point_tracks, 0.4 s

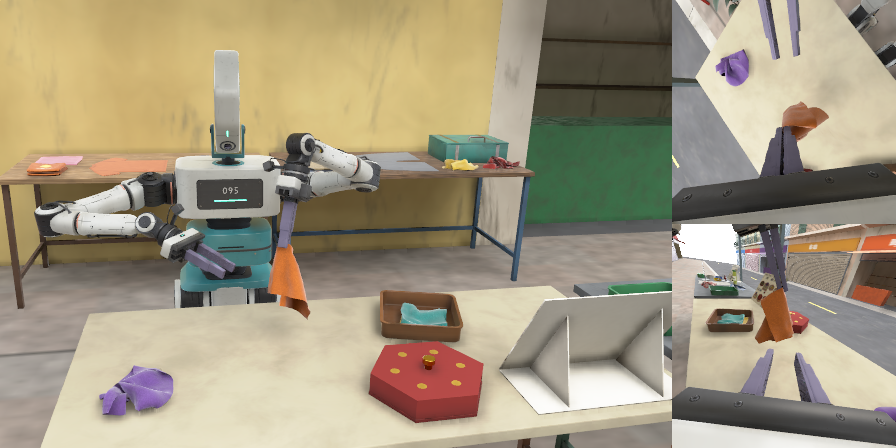R -296 121 1625, 86 46 -24, -38 26 -89, 39. L -134 49 1562, -17 98 -6, 25 10 96, 2. Base. Camera 1606, 4 -95 -30
0: (188.5, 247.4, 1.653)
1: (230.3, 264.8, 1.651)
2: (218.3, 272.1, 1.598)
10: (290.8, 196.3, 1.569)
11: (284.2, 242.4, 1.573)
12: (281.4, 241.9, 1.552)
base: (0.000, 0.000, 0.000)

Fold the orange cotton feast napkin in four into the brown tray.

0: (193.3, 246.4, 1.659)
1: (235.4, 262.6, 1.655)
2: (223.6, 269.8, 1.603)
10: (288.5, 196.1, 1.563)
11: (281.3, 242.4, 1.565)
12: (278.0, 241.7, 1.546)
